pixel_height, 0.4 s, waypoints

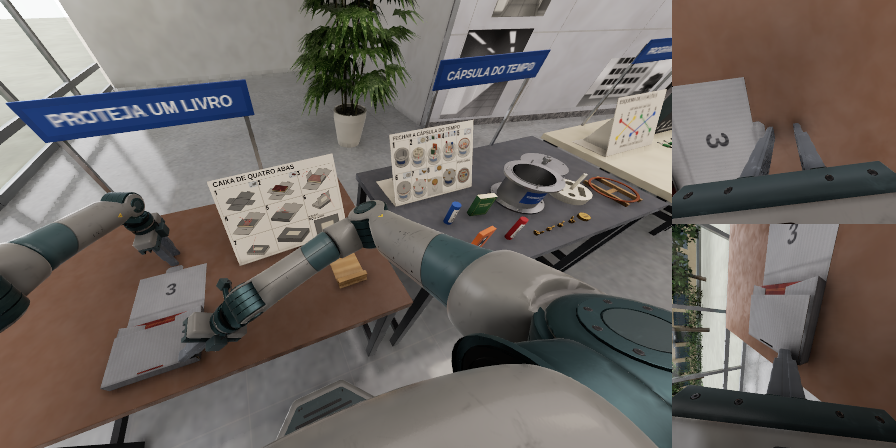R -380 641 137, -73 64 -26, 60 77 22, 0. L -579 676 452, 0 100 1, -34 -1 94, 35. Base. Camera 688, 0 74 67, 100 0 0

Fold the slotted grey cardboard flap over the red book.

R185355042500500499501 L174258010501502500499 B500500500
